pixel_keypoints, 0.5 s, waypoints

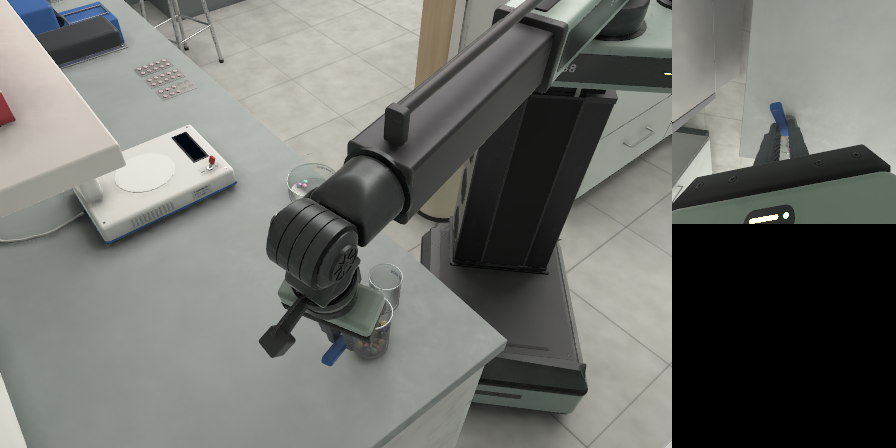R 11 146 715, 12 50 86, -90 -31 31, 15. Camera 767, -1 -69 -72

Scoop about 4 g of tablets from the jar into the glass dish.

R492622486513672494499663488
